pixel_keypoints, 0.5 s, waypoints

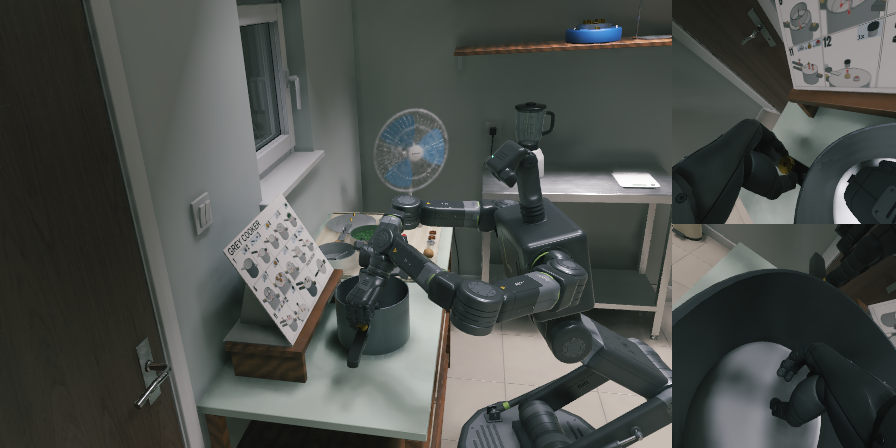R 99 315 1561, 14 86 48, -47 49 -73, 32, tips 15 23 124, 24 70 125, 7 70 125, -10 41 66, -21 39 60. L 65 259 1405, 7 92 38, 74 -30 59, 14, tips 15 -25 125, 15 -66 126, 6 -43 74, -10 -41 66, -21 -39 60. Base. Camera 911, -7 -92 -38

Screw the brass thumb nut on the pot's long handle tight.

R529622506539658510530679508t500500500i502509502m500500500r500500500l501500499 L521586500528646495520649506t500490497i501512496m500500498r500500498l500500498 B500500500
